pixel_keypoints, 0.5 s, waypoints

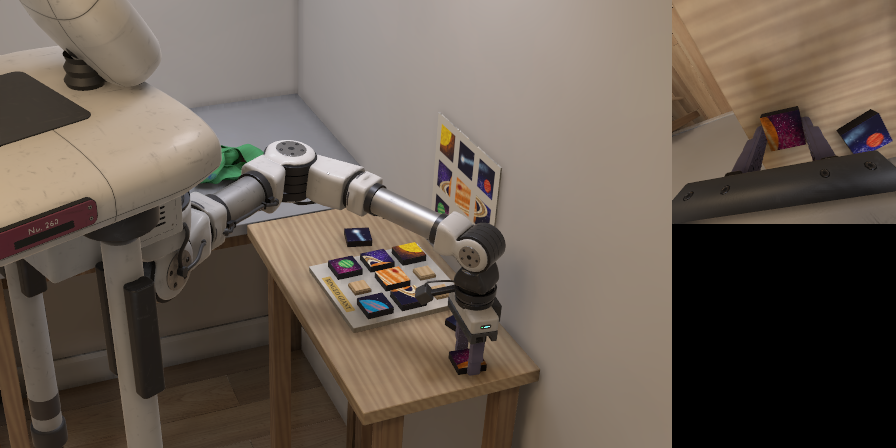R 225 228 1795, -2 85 52, -25 -51 82, 49. Camera 1126, 2 -86 -51

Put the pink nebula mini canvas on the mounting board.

R637599495637702496624668494
